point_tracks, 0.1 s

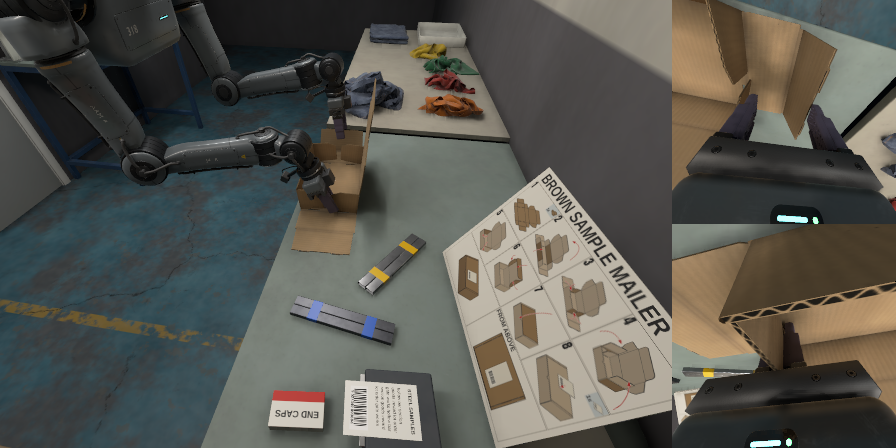R -9 -50 916, 44 68 58, 13 -69 72, 7. L 21 -329 1115, 17 77 62, 12 -64 76, 71. Base. Camera 1394, 0 -73 -69
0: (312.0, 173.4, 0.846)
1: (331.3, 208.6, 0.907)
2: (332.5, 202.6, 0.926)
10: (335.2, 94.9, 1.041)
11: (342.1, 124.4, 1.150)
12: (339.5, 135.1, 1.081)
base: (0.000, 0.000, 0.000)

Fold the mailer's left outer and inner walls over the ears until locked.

0: (309.3, 177.6, 0.857)
1: (328.5, 211.6, 0.919)
2: (329.5, 207.1, 0.934)
10: (333.3, 97.0, 1.024)
11: (340.5, 127.1, 1.132)
12: (337.7, 137.7, 1.062)
